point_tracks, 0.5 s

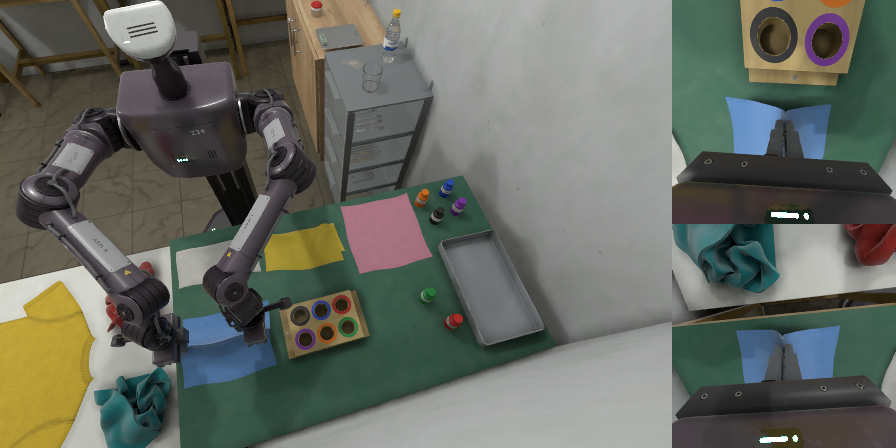R -405 328 871, -1 53 85, -24 -82 51, 2. L -205 290 899, -2 53 85, 24 83 -51, 2. Base. Camera 996, 3 -46 -89
0: (161.9, 336.3, 0.770)
1: (181.5, 351.6, 0.866)
2: (181.4, 343.0, 0.877)
10: (250.9, 316.5, 0.797)
11: (260.2, 333.4, 0.894)
12: (259.2, 325.2, 0.905)
base: (0.000, 0.000, 0.000)

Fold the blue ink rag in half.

0: (153.4, 325.6, 0.738)
1: (174.4, 345.9, 0.828)
2: (174.7, 337.9, 0.840)
10: (246.7, 305.6, 0.766)
11: (257.1, 327.3, 0.857)
12: (256.3, 319.8, 0.868)
